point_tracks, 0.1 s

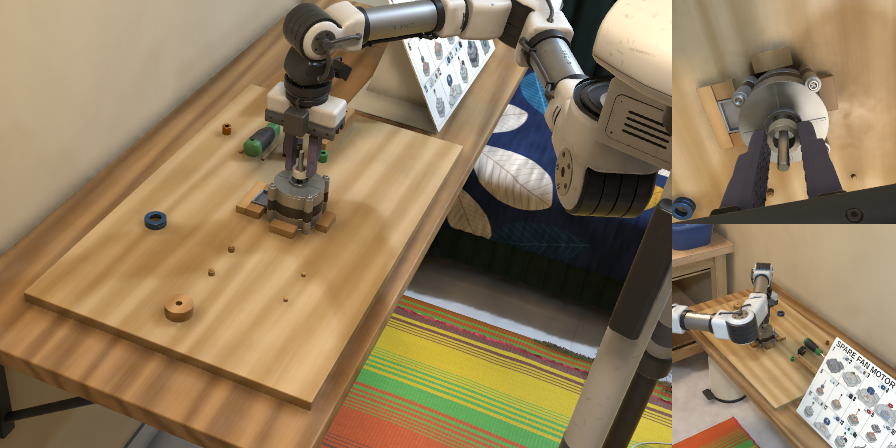R -54 -92 1406, -9 79 61, 92 30 -25, 24. Base. Camera 898, 9 -79 -60
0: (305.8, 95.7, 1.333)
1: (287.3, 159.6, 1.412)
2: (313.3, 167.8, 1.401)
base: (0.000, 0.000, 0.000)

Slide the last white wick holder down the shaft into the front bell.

0: (305.2, 97.9, 1.335)
1: (293.8, 163.7, 1.411)
2: (305.5, 167.4, 1.406)
